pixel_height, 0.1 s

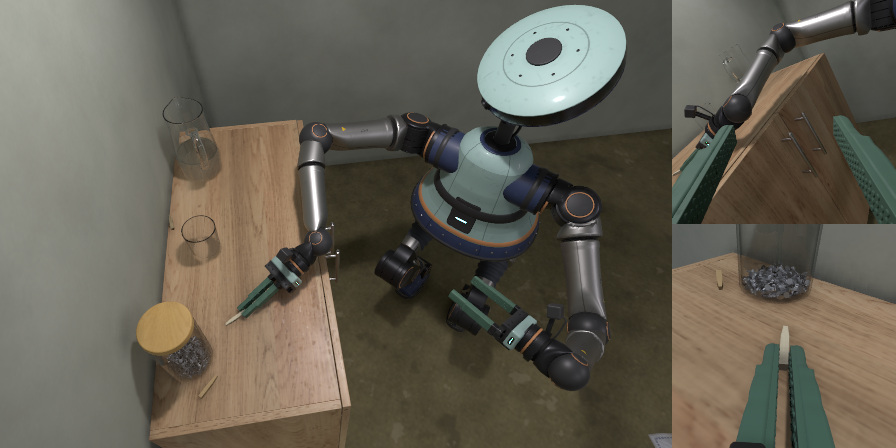R -199 905 421, -72 31 -62, -65 0 76, 8. L 280 787 414, -65 7 76, 71 40 58, 80. Camera 917, 1 80 59, 100 -1 0

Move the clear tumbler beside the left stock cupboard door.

R245309009500499499492 L466288129
